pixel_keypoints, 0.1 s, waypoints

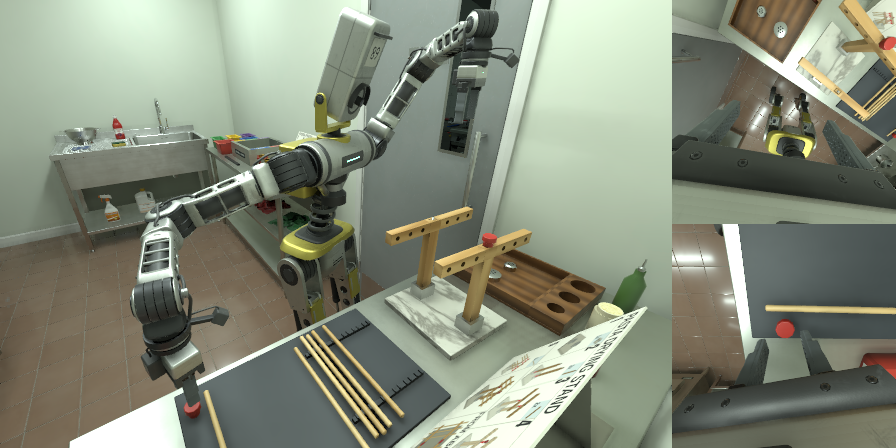R -277 305 569, 0 90 44, 75 29 -60, 43. L 349 -291 832, 0 90 43, -58 36 -73, 110. Base. Camera 602, 0 -90 -44

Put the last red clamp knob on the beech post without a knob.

R340690521346743518362774520 L636264501 B500500500
